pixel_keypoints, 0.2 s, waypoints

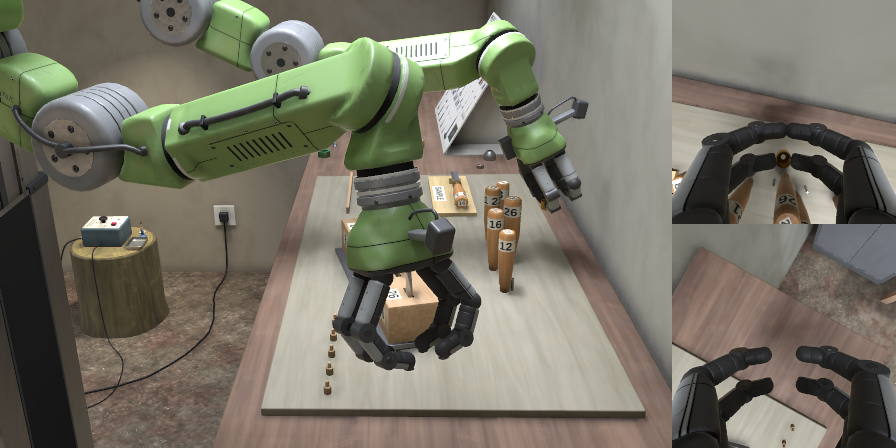R 75 128 725, 17 98 10, -89 20 -41, 23, tips 18 -19 130, 18 20 131, -18 20 131, -18 -19 130. L 341 -34 1200, 44 81 39, 12 37 -92, 0, tips 18 9 131, 18 -4 131, -18 -15 130, -18 15 131. Base. Camera 535, -3 -93 -38

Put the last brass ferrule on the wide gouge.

R559515500601694501558715499t500500500i500501500m500500500r500500500 L675342468705449470700442471t500499499i500502498m500504499r500496498 B500500500
